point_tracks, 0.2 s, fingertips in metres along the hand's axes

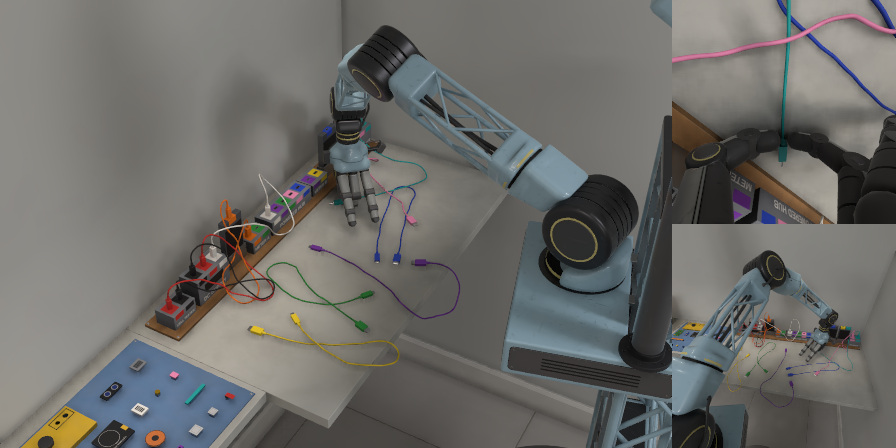R 31 -62 2473, 1 85 53, 31 50 -81, 8, tips 0 -17 158, 30 125 157, 0 15 160, -30 125 157. Base. Camera 2290, -2 -79 -61
0: (346.9, 158.3, 2.410)
1: (345.1, 196.6, 2.484)
2: (348.6, 201.8, 2.461)
3 thumb: (0.000, -0.017, 0.158)
4 index: (0.030, 0.125, 0.157)
5 middle: (0.000, 0.015, 0.160)
6 ring: (-0.030, 0.125, 0.157)
base: (0.000, 0.000, 0.000)

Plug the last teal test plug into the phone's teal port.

0: (346.9, 158.2, 2.410)
1: (345.6, 197.3, 2.481)
2: (348.1, 201.0, 2.465)
3 thumb: (0.000, -0.013, 0.158)
5 middle: (0.000, 0.010, 0.160)
6 ring: (-0.030, 0.124, 0.157)
